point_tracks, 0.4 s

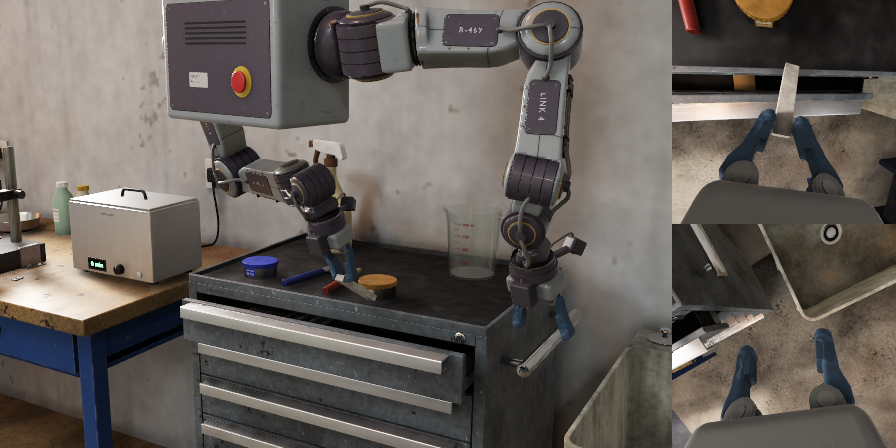R 312 151 1229, 24 86 44, 72 15 -68, 64. L 15 87 1476, 30 87 39, 70 8 -71, 18. Base. Camera 603, 0 -98 -22
0: (531.0, 255.9, 1.176)
1: (517.4, 316.9, 1.257)
2: (567.3, 329.7, 1.200)
10: (322.8, 213.3, 1.429)
11: (350.6, 272.6, 1.462)
12: (335.6, 270.1, 1.490)
base: (0.000, 0.000, 0.000)

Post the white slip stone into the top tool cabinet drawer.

0: (531.3, 255.9, 1.175)
1: (517.5, 316.8, 1.257)
2: (567.4, 329.7, 1.200)
10: (337.1, 225.1, 1.409)
11: (350.6, 286.3, 1.454)
12: (340.8, 284.6, 1.464)
